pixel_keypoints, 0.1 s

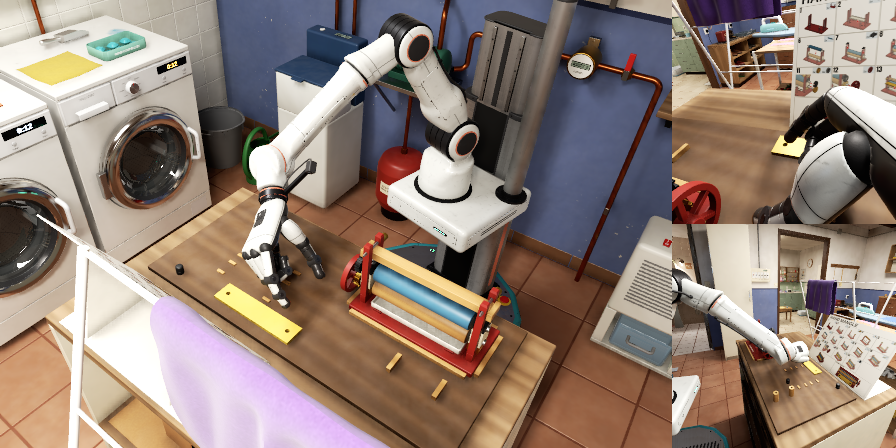R -74 130 1165, 51 85 10, -55 42 -72, 67, tips 21 6 177, 21 127 178, 9 62 105, -14 57 94, -31 55 85. Base. Camera 909, 2 -77 -64

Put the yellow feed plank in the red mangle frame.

R421531461457588483429624482t500500500i500500500m500500500r500500500l500500500 B500500500
